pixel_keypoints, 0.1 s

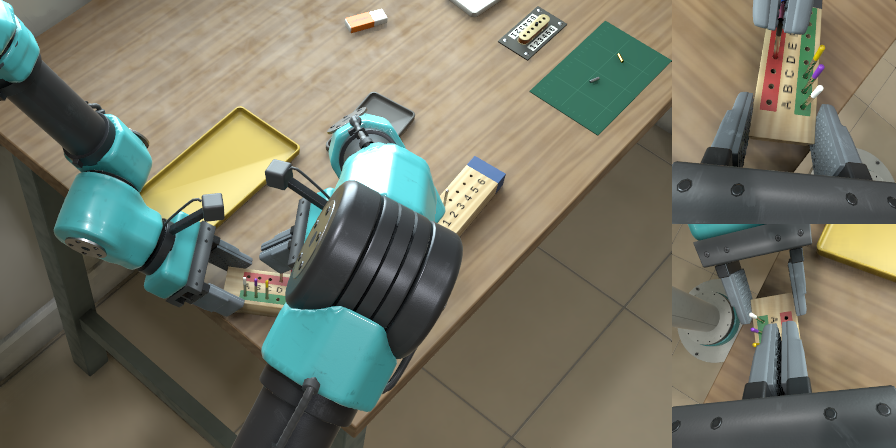R -70 38 1342, -74 32 59, 12 -80 58, 3. L -128 74 1379, 79 43 44, -12 81 -57, 50. Camera 2002, 5 -57 -82

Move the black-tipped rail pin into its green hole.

R517489492440547494443529492 L313527500392619502400557498
